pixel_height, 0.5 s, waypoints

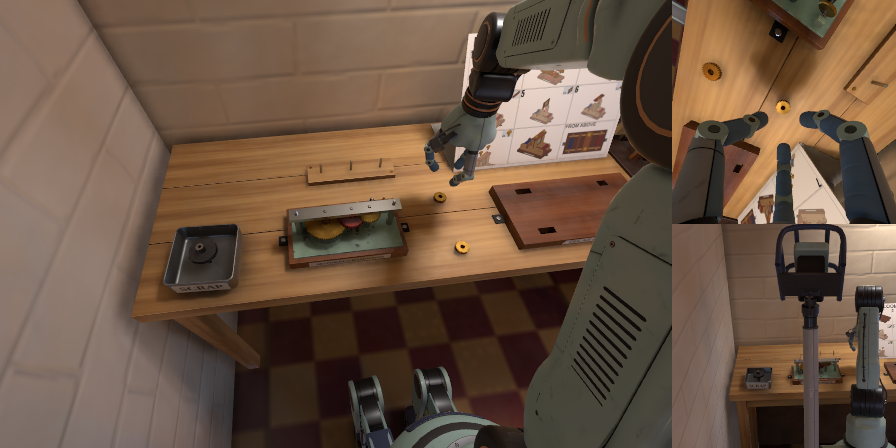R 238 465 447, -1 100 0, -13 -1 99, 42, tips 0 -29 147, 25 14 147, -25 14 146. Base. Camera 575, 0 83 56, 100 0 0

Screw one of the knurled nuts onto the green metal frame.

R439195016500501499499t500501500i500500500m500500500 B500500500
